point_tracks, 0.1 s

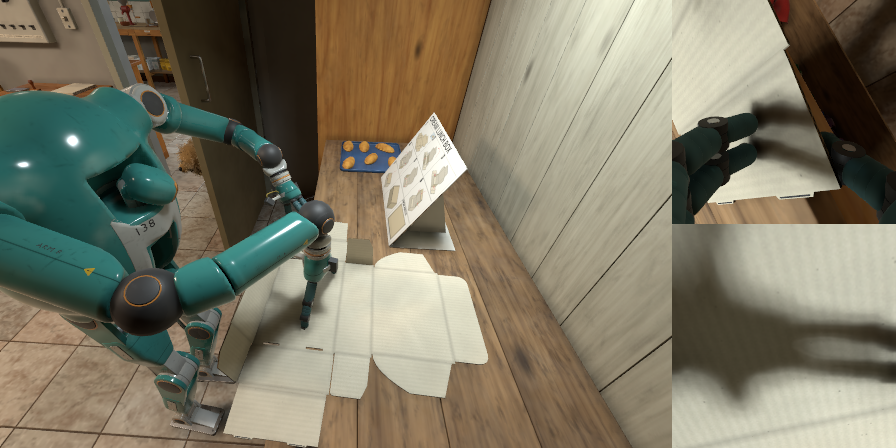R -42 171 730, -2 78 63, 31 -60 74, 126, tips 0 -88 137, 12 85 140, -12 84 140. L -100 7 936, 41 89 21, -62 10 78, 37, tips 0 28 145, 12 -26 147, -12 -26 147. Base. Camera 599, 2 -78 -62
0: (316.4, 258.8, 0.655)
1: (306.2, 318.3, 0.676)
2: (327.4, 271.8, 0.785)
3: (0.000, -0.088, 0.137)
4: (0.012, 0.085, 0.140)
5: (-0.012, 0.084, 0.140)
10: (285.8, 190.3, 0.910)
11: (298.2, 226.1, 0.958)
12: (307.9, 224.4, 0.914)
13: (0.000, 0.028, 0.145)
14: (0.012, -0.026, 0.147)
15: (-0.012, -0.026, 0.147)
base: (0.000, 0.000, 0.000)

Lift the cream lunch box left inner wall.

0: (316.8, 261.8, 0.662)
1: (306.3, 320.8, 0.682)
2: (327.0, 274.7, 0.791)
3: (0.000, -0.078, 0.142)
4: (0.012, 0.079, 0.143)
5: (-0.012, 0.079, 0.143)
10: (286.0, 183.9, 0.899)
11: (298.5, 220.8, 0.944)
12: (307.8, 218.8, 0.899)
